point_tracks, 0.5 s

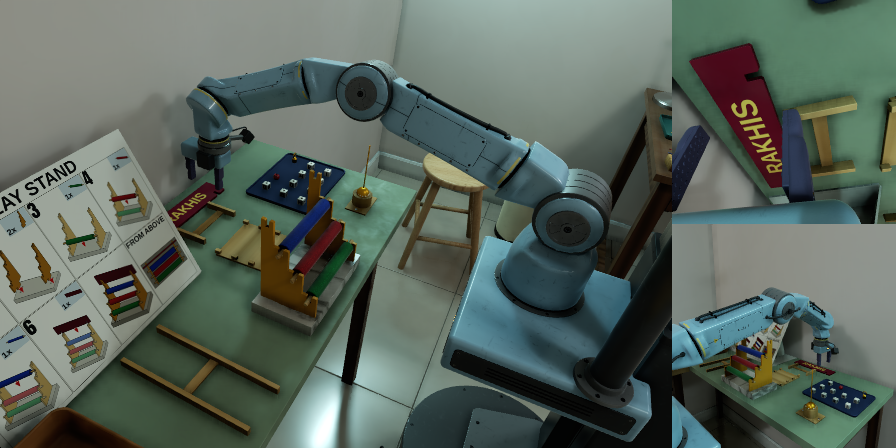R -265 -91 1166, -9 79 61, 89 34 -31, 64. Base. Camera 711, 9 -79 -61
0: (213.1, 133.9, 1.093)
1: (200.6, 176.3, 1.179)
2: (231.5, 188.0, 1.153)
base: (0.000, 0.000, 0.000)

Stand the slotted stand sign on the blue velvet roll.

0: (212.8, 133.7, 1.095)
1: (200.2, 176.1, 1.181)
2: (231.5, 187.4, 1.156)
